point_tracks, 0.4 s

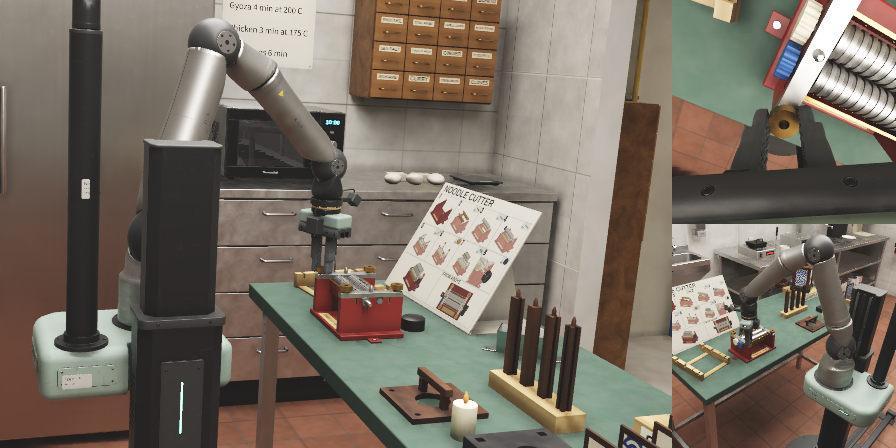R -30 93 1922, -7 98 18, 77 17 -61, 23. Camera 1407, 7 -98 -18
0: (324.9, 211.5, 1.900)
1: (313.6, 263.9, 1.935)
2: (328.7, 267.9, 1.909)

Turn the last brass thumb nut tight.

0: (324.2, 211.6, 1.899)
1: (307.1, 264.7, 1.925)
2: (334.4, 267.3, 1.917)
